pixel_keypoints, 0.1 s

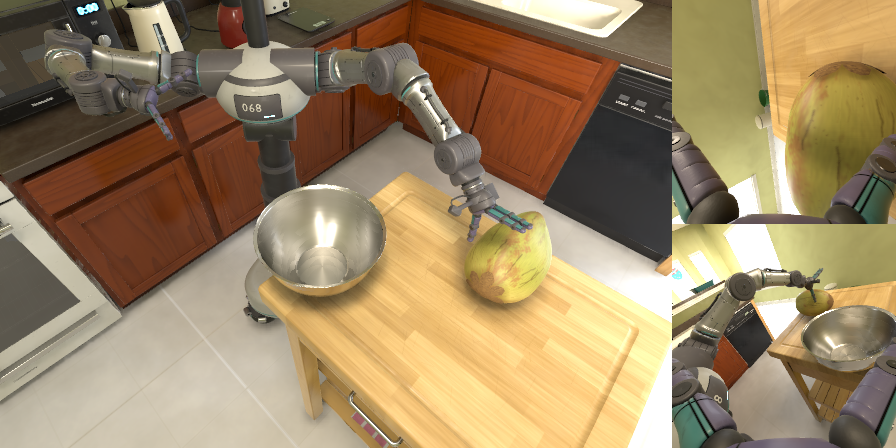R -274 -220 699, 99 11 -2, -11 91 -40, 83, tips 0 -73 78, 8 72 81, -8 72 81. L 290 30 685, 42 91 -3, -28 16 95, 83, tips 0 73 79, 8 -73 80, -8 -73 80. Camera 1621, -1 -65 -76

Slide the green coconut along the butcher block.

R285308500t500500500i500500499m500500499 L634419477t500501499i500499499m500499499
